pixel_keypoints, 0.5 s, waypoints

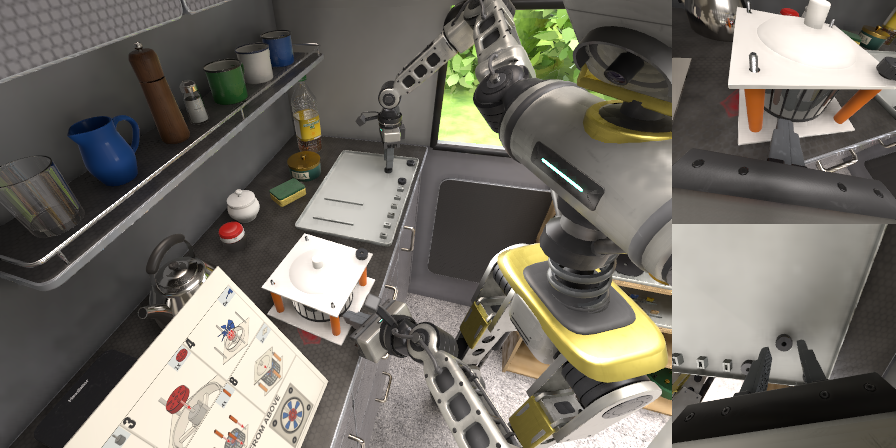R 166 -201 1089, 7 75 66, -3 -66 75, 36. L 30 192 705, -57 1 82, 71 -50 50, 0. Base. Camera 1491, -8 -75 -66

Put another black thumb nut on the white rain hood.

R552365519552423518550409517 L555663506519638509510651505 B500500500
